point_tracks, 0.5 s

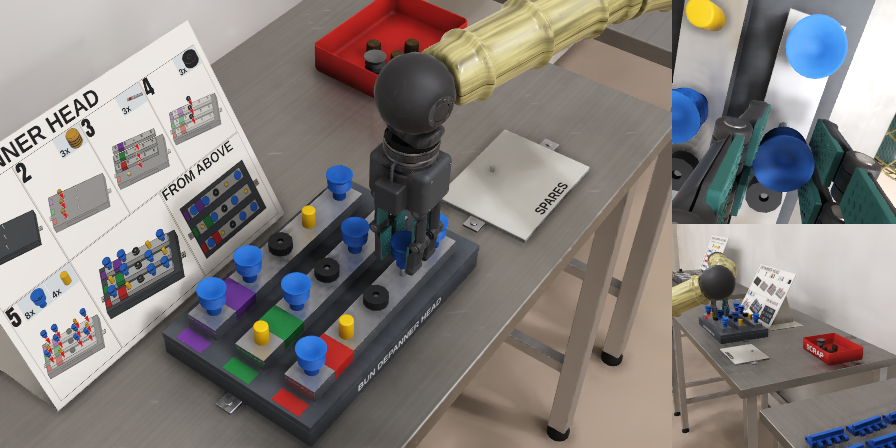R 84 25 1270, 0 71 70, 80 42 -43, 32. Base. Camera 1871, 0 -71 -70
0: (408.9, 170.1, 1.185)
1: (386.8, 234.6, 1.281)
2: (422.1, 252.8, 1.259)
base: (0.000, 0.000, 0.000)

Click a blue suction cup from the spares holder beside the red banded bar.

0: (408.8, 176.4, 1.193)
1: (390.3, 241.8, 1.287)
2: (417.9, 256.2, 1.269)
